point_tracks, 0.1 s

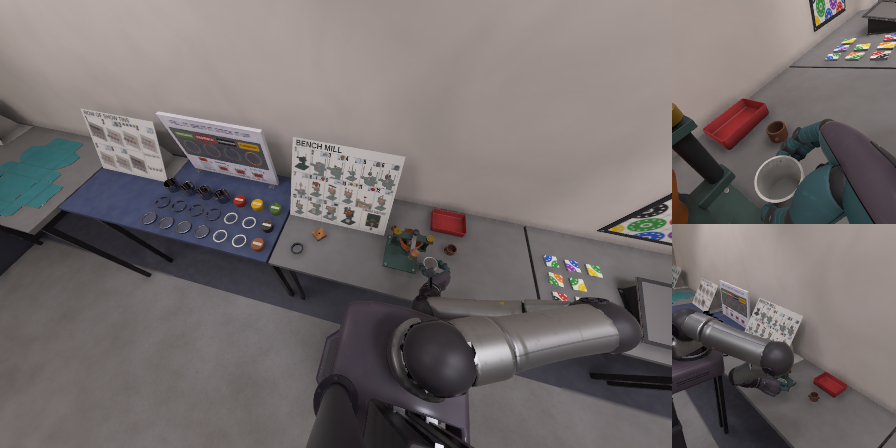R 364 158 869, -8 -36 93, 100 -8 5, 47, tips 15 16 124, 23 77 125, 6 78 126, -10 42 56, -22 41 51. Base. Camera 1716, 0 -52 -85
0: (445.2, 282.4, 0.758)
1: (420.3, 264.4, 0.868)
2: (437.2, 262.9, 0.871)
3: (0.015, 0.016, 0.124)
4: (0.023, 0.077, 0.125)
5: (0.006, 0.078, 0.126)
6: (-0.010, 0.042, 0.056)
7: (-0.022, 0.041, 0.051)
base: (0.000, 0.000, 0.000)

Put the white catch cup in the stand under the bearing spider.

0: (429.1, 285.0, 0.765)
1: (409.6, 266.2, 0.876)
2: (422.9, 265.8, 0.877)
3: (0.016, 0.032, 0.121)
4: (0.023, 0.068, 0.124)
5: (0.007, 0.069, 0.124)
7: (-0.021, 0.041, 0.051)
